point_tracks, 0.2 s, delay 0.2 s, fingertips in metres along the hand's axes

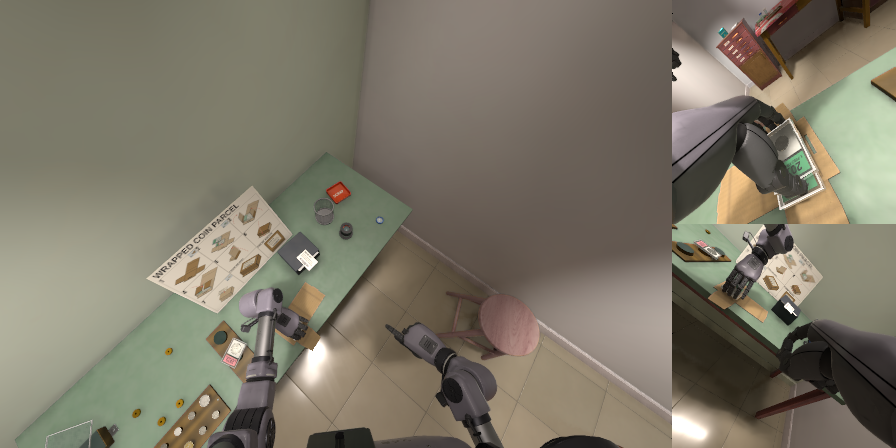R 224 364 728, -6 25 97, -76 -64 12, 0, tips 33 78 94, 26 110 121, 5 40 64, -11 38 58, -27 36 55. L -178 392 866, -1 40 91, -84 -49 21, 85, tips 16 1 124, 25 -100 125, 5 -100 125, -15 -99 121, -38 -93 108. Base. Camera 1834, 0 -41 -91
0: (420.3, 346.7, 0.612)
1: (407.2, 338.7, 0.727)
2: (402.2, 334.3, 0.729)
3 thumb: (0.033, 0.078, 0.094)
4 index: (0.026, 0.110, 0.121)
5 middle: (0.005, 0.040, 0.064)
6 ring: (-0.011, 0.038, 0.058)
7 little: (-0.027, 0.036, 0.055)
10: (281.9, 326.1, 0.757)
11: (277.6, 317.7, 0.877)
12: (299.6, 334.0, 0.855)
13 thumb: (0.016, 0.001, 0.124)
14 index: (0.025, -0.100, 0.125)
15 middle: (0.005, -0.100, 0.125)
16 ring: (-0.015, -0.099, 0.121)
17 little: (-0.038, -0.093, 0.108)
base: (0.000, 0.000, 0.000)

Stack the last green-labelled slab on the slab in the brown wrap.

3 thumb: (0.033, 0.078, 0.095)
10: (282.8, 326.9, 0.758)
11: (280.0, 319.6, 0.877)
12: (298.8, 333.5, 0.858)
13 thumb: (0.017, -0.019, 0.124)
14 index: (0.024, -0.088, 0.127)
15 middle: (0.005, -0.094, 0.126)
16 ring: (-0.015, -0.095, 0.122)
